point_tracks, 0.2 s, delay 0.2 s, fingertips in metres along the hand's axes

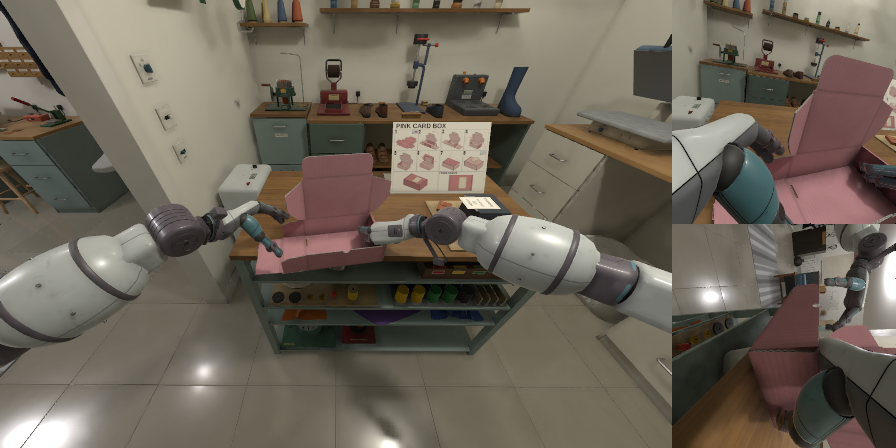R 131 33 764, -15 0 99, -99 6 -15, 3, tips 19 50 151, 30 73 155, 6 75 152. L -162 25 644, 68 48 55, 6 71 -70, 114, tips 21 9 153, 31 -126 155, 6 -125 155. Base. Head 0 40. Camera 1363, 0 -77 -64
0: (386.6, 234.1, 0.646)
1: (376.7, 232.3, 0.766)
2: (370.1, 232.8, 0.763)
3 thumb: (0.019, 0.050, 0.151)
4 index: (0.030, 0.073, 0.155)
5 middle: (0.006, 0.075, 0.152)
10: (240.5, 210.4, 0.578)
11: (275.9, 250.3, 0.597)
12: (281.1, 215.7, 0.691)
13 thumb: (0.021, 0.009, 0.153)
14 index: (0.031, -0.126, 0.155)
15 middle: (0.006, -0.125, 0.155)
base: (0.000, 0.000, 0.000)
head: (0.000, 0.699)

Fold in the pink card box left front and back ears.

0: (386.5, 239.1, 0.659)
1: (376.2, 235.2, 0.779)
2: (370.7, 235.6, 0.776)
3 thumb: (0.025, 0.076, 0.139)
4 index: (0.029, 0.049, 0.144)
5 middle: (0.006, 0.069, 0.150)
10: (235.4, 217.1, 0.604)
11: (269.7, 255.4, 0.623)
12: (273.3, 221.7, 0.723)
13 thumb: (0.021, 0.014, 0.152)
14 index: (0.030, -0.130, 0.154)
15 middle: (0.006, -0.131, 0.155)
base: (0.000, 0.000, -0.001)
